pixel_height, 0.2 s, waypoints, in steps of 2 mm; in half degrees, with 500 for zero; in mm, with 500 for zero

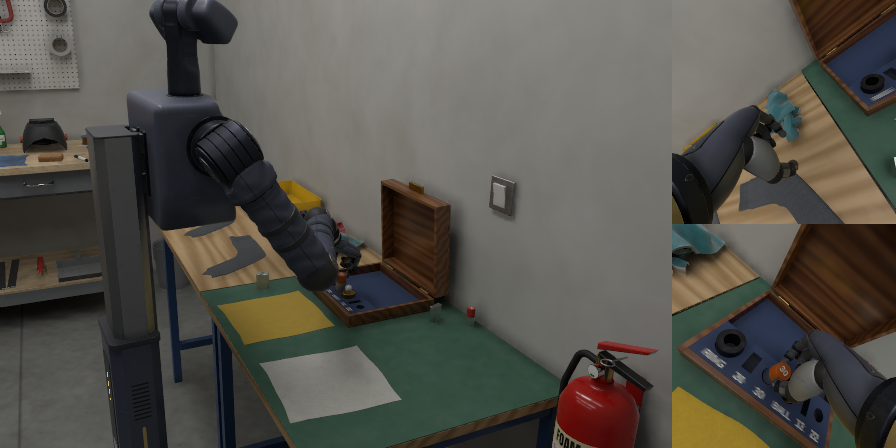R 25 707 1684, -6 100 7, 82 1 57, 13, tips 15 28 124, 15 66 125, 7 45 63, -10 43 56, -22 42 51. L -204 600 1922, 0 100 0, -88 0 -48, 26, tips 15 -19 124, 15 -75 125, 6 -44 74, -10 -40 66, -21 -39 60. Camera 1607, 0 31 95, 100 -1 0

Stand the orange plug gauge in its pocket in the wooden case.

R340275449497500498487t502524492i503477492m500500500r500499500l500500500 L269213503500500500499t500499500i500499500m500500499r500500499l500500500
